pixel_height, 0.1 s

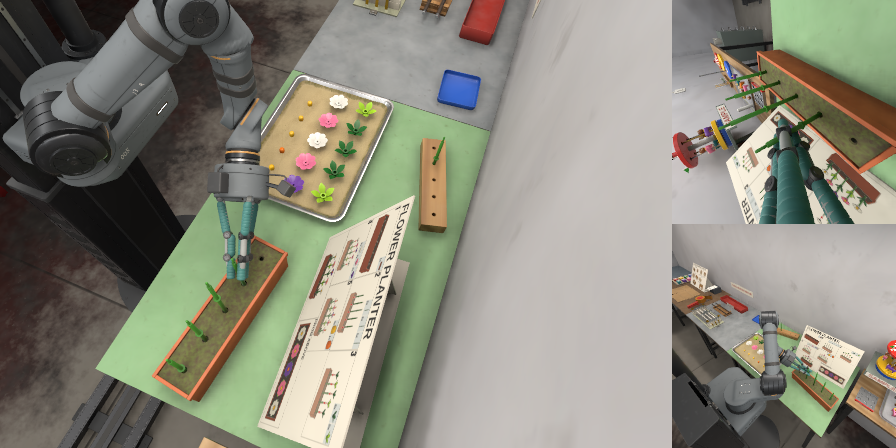R -161 731 293, -2 49 -87, -48 76 44, 14. Base. Camera 871, 3 88 48, 100 -3 0

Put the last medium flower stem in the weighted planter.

R238271139500500500495 B500500500
